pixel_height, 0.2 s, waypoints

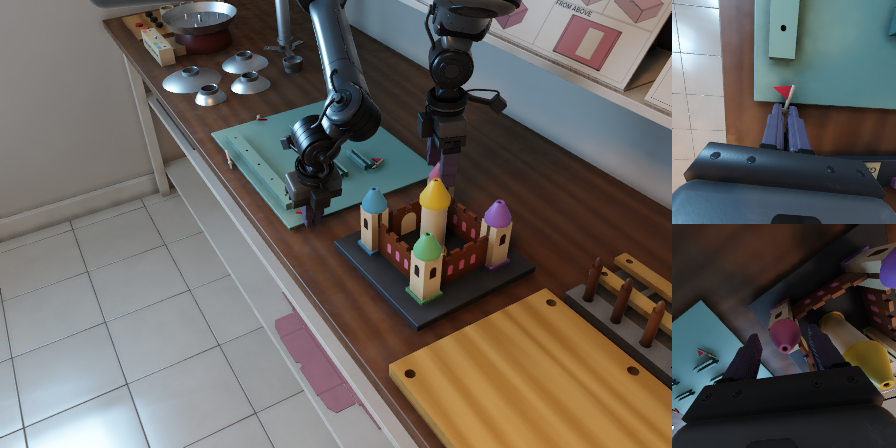R 168 620 952, -1 100 0, 15 0 -99, 66. L -77 720 950, -10 96 25, 92 0 39, 9. Base. Camera 748, -2 61 79, 100 4 0

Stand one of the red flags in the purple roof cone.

R442153161500502500460 L314203052493512499497 B500500500
